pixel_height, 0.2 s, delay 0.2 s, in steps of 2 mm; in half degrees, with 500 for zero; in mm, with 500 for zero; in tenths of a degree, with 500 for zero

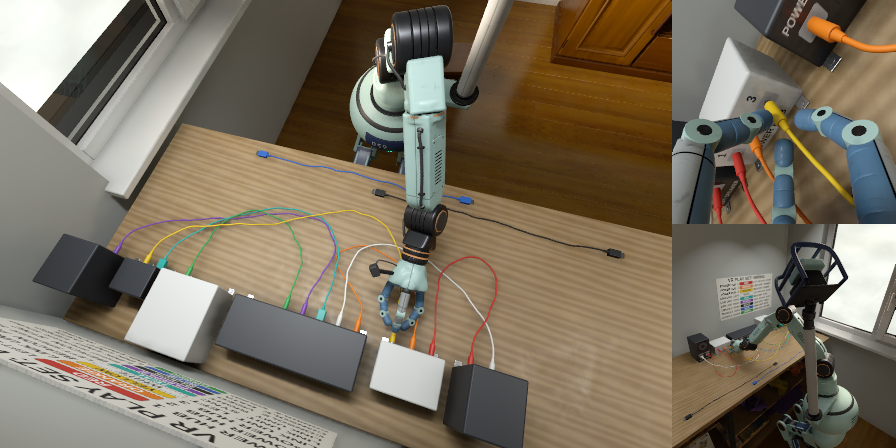R 90 826 121, -27 48 -83, 14 88 46, 23, tips 0 -19 146, 17 9 146, -17 10 147. Base. Camera 1649, -5 91 41, 100 6 0

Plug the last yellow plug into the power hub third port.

R396321411487500503487t500508499i491495496m510494497
